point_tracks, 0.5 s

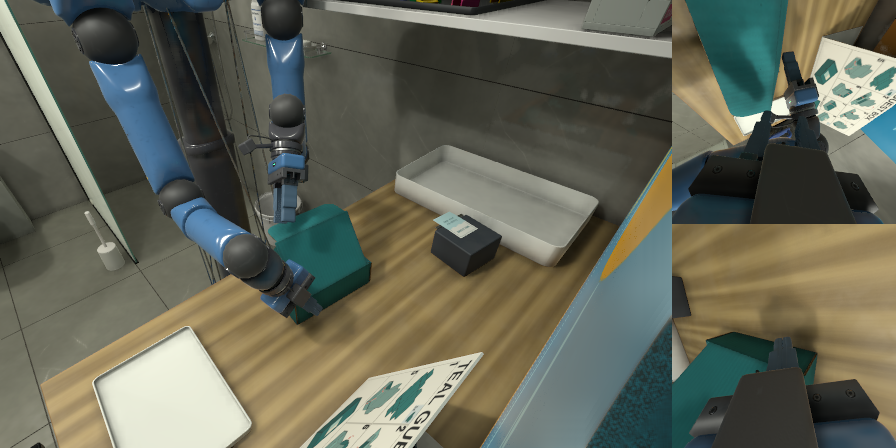R -48 179 746, 48 56 68, -57 79 -25, 0. L -107 -14 722, -2 100 -7, 48 -5 -88, 36. Base. Camera 668, 0 -79 -62
0: (279.9, 281.7, 0.664)
1: (315.3, 302.5, 0.748)
2: (309.8, 310.4, 0.743)
10: (285.0, 159.2, 0.730)
11: (288.2, 215.1, 0.697)
12: (278.8, 217.0, 0.747)
base: (0.000, 0.000, 0.000)

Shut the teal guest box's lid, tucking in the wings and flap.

0: (275.3, 279.6, 0.669)
1: (312.2, 299.7, 0.753)
2: (305.5, 309.5, 0.747)
10: (280.4, 167.9, 0.763)
11: (283.3, 221.7, 0.730)
12: (274.6, 223.1, 0.779)
